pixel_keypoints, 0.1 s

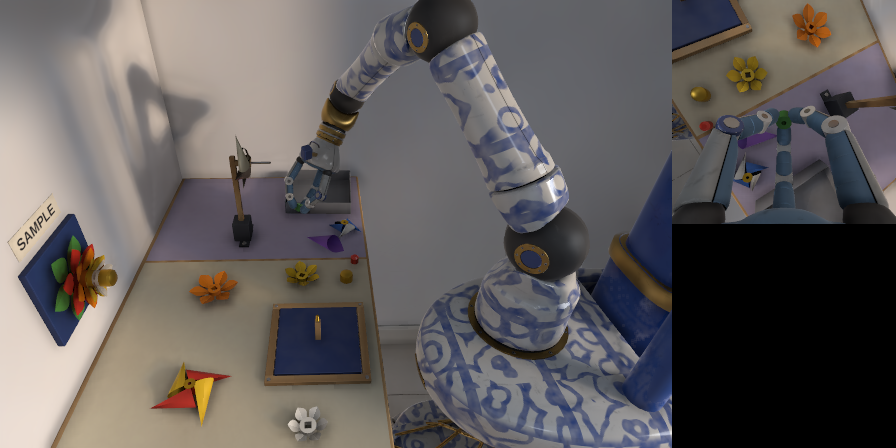R -76 -42 961, -40 90 19, -60 -41 69, 12, tips 0 -15 147, 13 7 147, -11 7 146. Base. Camera 660, 0 -80 -59

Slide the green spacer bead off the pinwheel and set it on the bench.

R478403493465483512460478502t500509496i490492494m508495496 B500500500
